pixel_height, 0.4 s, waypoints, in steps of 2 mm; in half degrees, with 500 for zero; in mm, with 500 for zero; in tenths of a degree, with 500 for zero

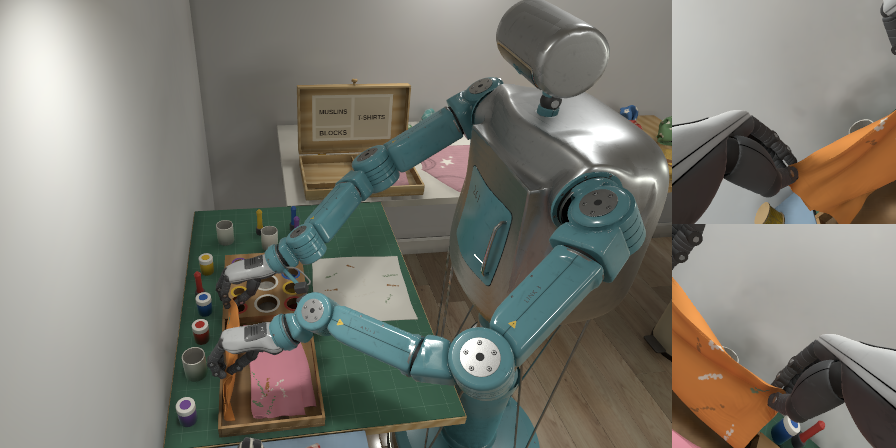R -202 809 804, -37 93 -5, -91 -38 -14, 0, tips 15 37 123, 21 52 125, 5 51 125. L -172 786 606, -37 93 -6, 92 38 14, 0, tips 15 -41 122, 21 -55 125, 4 -55 124. Base. Camera 1696, 2 59 81, 100 -4 0

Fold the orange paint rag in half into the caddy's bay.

R238304439500500500500t500505498i499496498m500498499 L237372448t500497499i499503498m500500500
